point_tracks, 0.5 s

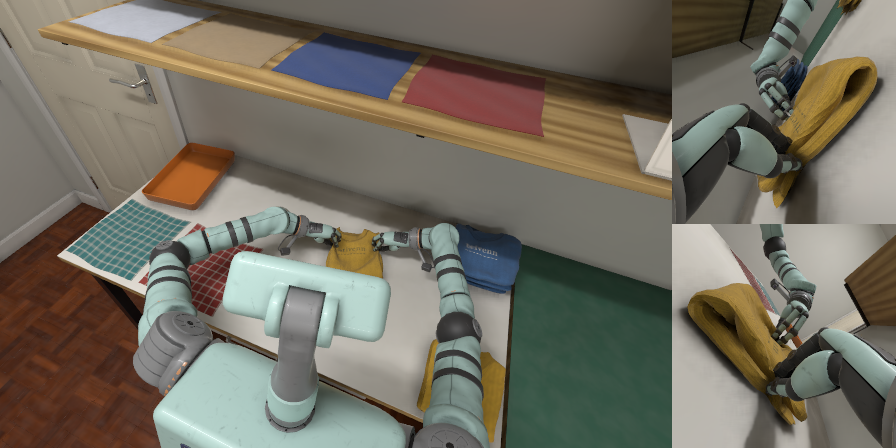R 126 74 1053, -48 37 80, -85 -42 -32, 0, tips 12 29 106, 18 41 105, 4 43 107. L -3 61 1056, 43 47 77, -90 22 37, 1, tips 12 -29 105, 18 -43 106, 2 -43 107. Base. Camera 1641, 5 -67 -74
0: (400.3, 233.9, 0.957)
1: (378.6, 248.4, 1.056)
2: (373.2, 245.8, 1.050)
3: (0.012, 0.029, 0.106)
4: (0.018, 0.041, 0.105)
5: (0.004, 0.043, 0.107)
10: (315.5, 224.6, 0.963)
11: (330.9, 243.4, 1.060)
12: (337.0, 242.0, 1.052)
13: (0.012, -0.029, 0.105)
14: (0.018, -0.043, 0.106)
15: (0.002, -0.043, 0.107)
base: (0.000, 0.000, 0.000)

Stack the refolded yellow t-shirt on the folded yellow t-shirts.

0: (402.4, 228.7, 0.935)
1: (379.9, 244.0, 1.034)
2: (374.5, 241.4, 1.028)
3: (0.019, 0.073, 0.079)
4: (0.014, 0.014, 0.089)
5: (0.005, 0.026, 0.096)
10: (315.7, 219.2, 0.942)
11: (331.5, 238.7, 1.038)
12: (337.5, 237.4, 1.031)
13: (0.019, -0.073, 0.078)
14: (0.015, -0.015, 0.089)
15: (0.005, -0.025, 0.097)
